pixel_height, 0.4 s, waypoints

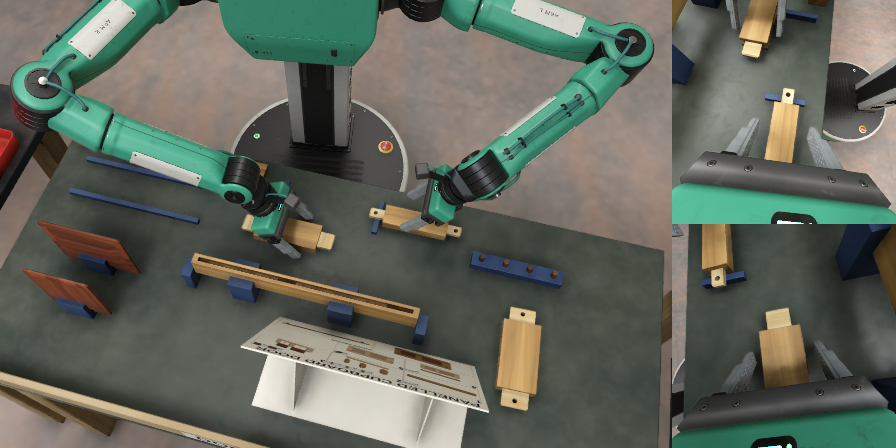R -83 1226 628, 52 85 -12, -26 2 -97, 85. L 150 1185 662, -55 83 10, 24 4 97, 71. Base. Camera 1244, -1 88 47, 100 1 0

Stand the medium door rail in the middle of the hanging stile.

R300234016500500500500 L410209059 B500500500
